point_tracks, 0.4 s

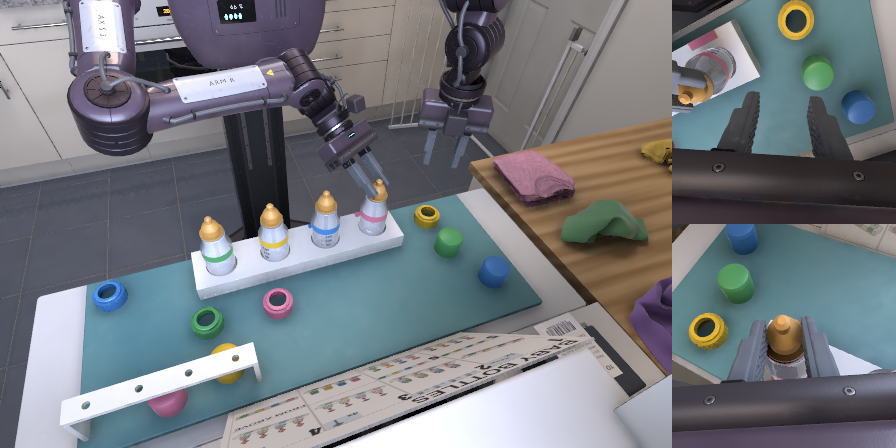R 78 -72 772, 58 80 13, -64 55 -54, 27. L 191 -119 728, -4 68 74, 99 15 -8, 39. Base. Camera 670, 3 -68 -73
0: (339.6, 133.2, 0.757)
1: (382.7, 179.3, 0.785)
2: (368.3, 191.5, 0.760)
10: (457.6, 97.1, 0.640)
11: (456.7, 159.3, 0.726)
12: (423.7, 154.9, 0.731)
base: (0.000, 0.000, 0.000)

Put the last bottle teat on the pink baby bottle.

0: (338.9, 133.0, 0.757)
1: (382.1, 179.0, 0.785)
2: (367.7, 191.2, 0.760)
10: (456.9, 96.4, 0.640)
11: (456.2, 158.7, 0.726)
12: (423.2, 154.4, 0.731)
